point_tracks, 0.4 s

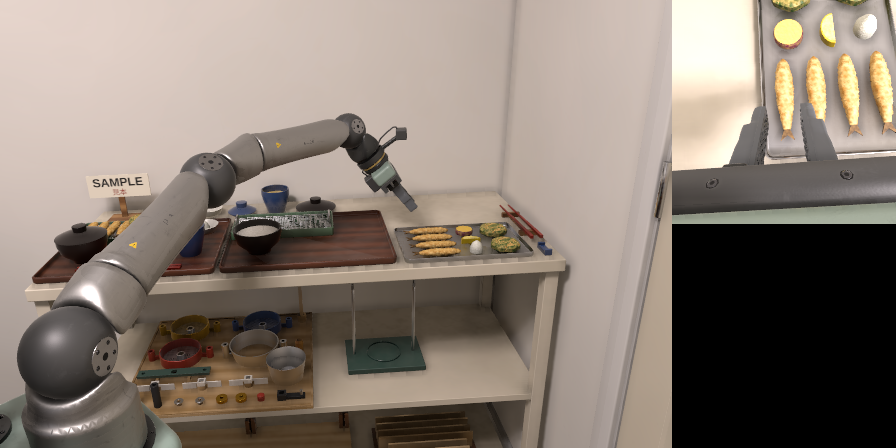R 172 -49 1266, 65 69 31, 5 37 -93, 28. Base. Camera 1333, -4 -93 -37
0: (376.6, 164.2, 1.229)
1: (406.9, 198.4, 1.288)
2: (410.6, 205.2, 1.244)
base: (0.000, 0.000, 0.000)

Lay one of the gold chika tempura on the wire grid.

0: (387.2, 180.9, 1.244)
1: (416.7, 214.0, 1.304)
2: (420.7, 221.3, 1.260)
